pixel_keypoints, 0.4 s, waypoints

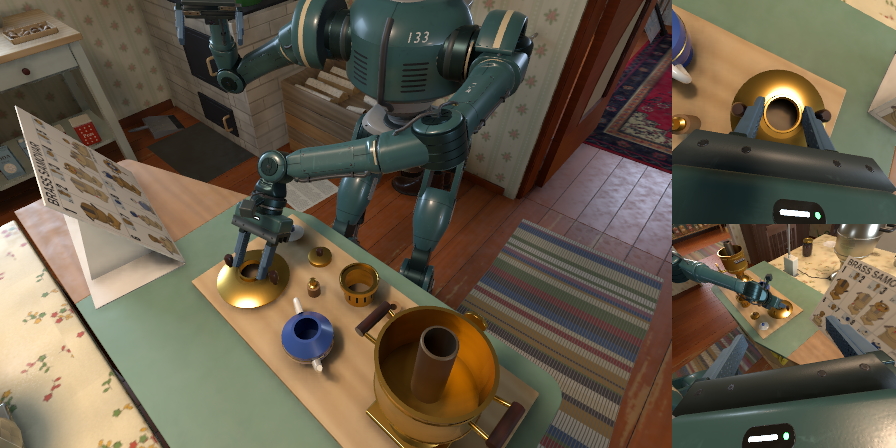R -269 -401 851, 13 95 -30, -98 8 -19, 110. L -173 86 794, -30 93 20, -84 -35 40, 52. Base. Camera 672, -4 -70 -71

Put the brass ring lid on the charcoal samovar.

L452424297417513313443537305
